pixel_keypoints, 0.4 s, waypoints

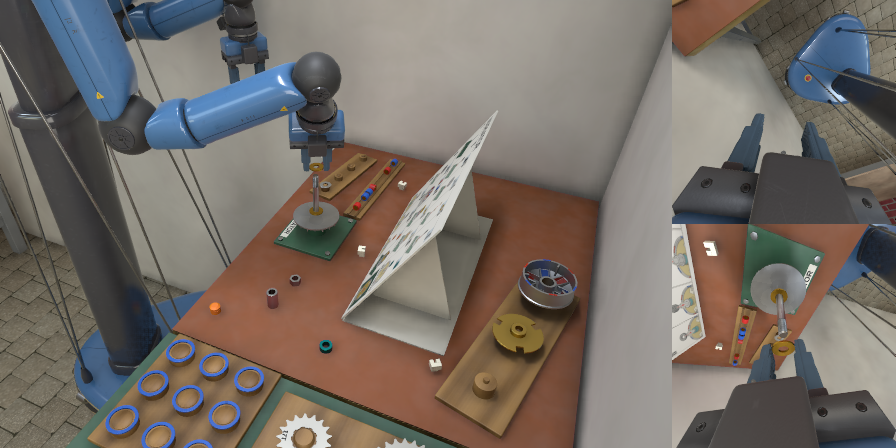R -37 -118 1017, -4 48 88, -100 3 -6, 27. L -204 -314 1250, 0 79 62, -90 28 -35, 49. Base. Camera 704, 1 -79 -62

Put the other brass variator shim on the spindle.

R479349496484409496473410497 L407222500 B500500500
